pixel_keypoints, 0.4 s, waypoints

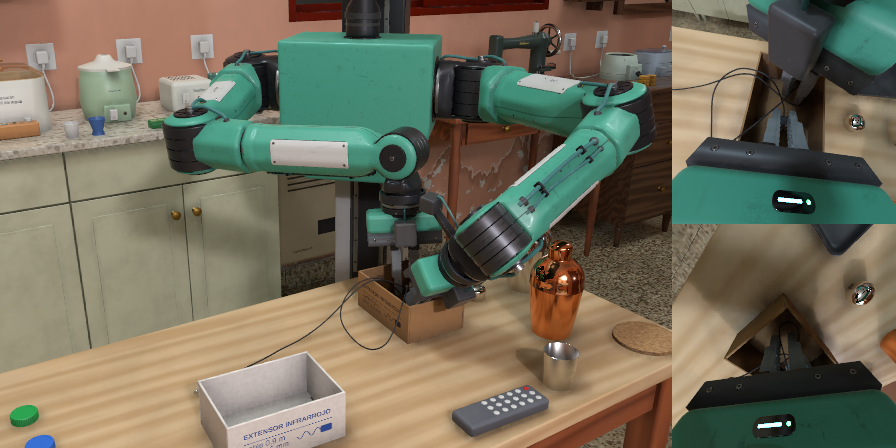R 108 96 1079, 6 96 27, 100 -5 -4, 12. L 122 109 1033, -35 43 83, 88 -17 45, 11. Camera 1308, 0 -94 -35

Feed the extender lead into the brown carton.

R555404492547519494568518492 L620562500588604499573610501
